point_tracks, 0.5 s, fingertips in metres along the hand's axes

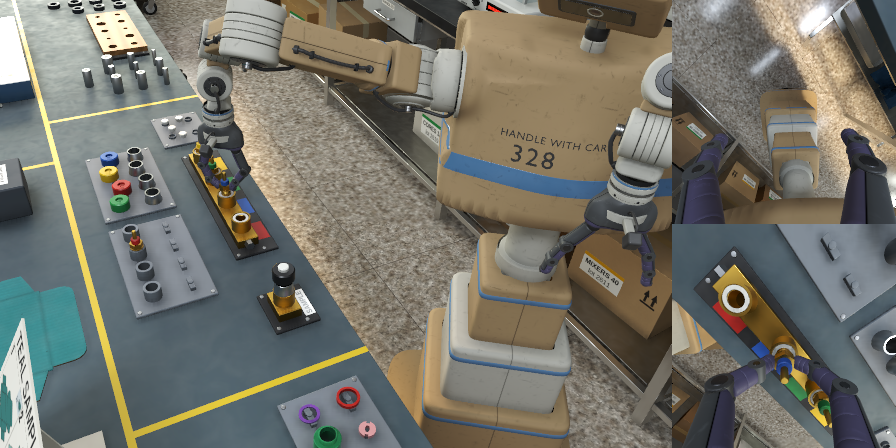R -231 -84 1299, -3 78 62, -97 -18 17, 16, tips 0 -17 145, 0 16 146. L 396 73 947, -3 78 63, -99 -12 10, 126, tips 0 75 146, 0 -74 147. Base. Camera 828, 4 -78 -63
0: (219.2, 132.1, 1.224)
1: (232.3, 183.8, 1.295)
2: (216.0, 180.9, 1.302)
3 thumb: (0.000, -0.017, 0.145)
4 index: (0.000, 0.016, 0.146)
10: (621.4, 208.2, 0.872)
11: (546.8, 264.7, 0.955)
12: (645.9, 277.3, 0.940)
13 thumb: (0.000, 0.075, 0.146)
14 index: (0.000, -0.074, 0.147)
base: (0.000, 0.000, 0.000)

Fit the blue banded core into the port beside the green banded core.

0: (220.1, 135.8, 1.228)
1: (229.8, 186.5, 1.301)
2: (220.0, 184.8, 1.305)
3 thumb: (0.000, -0.002, 0.139)
4 index: (0.000, -0.006, 0.135)
10: (621.8, 208.0, 0.872)
11: (547.1, 264.5, 0.955)
12: (646.1, 277.2, 0.940)
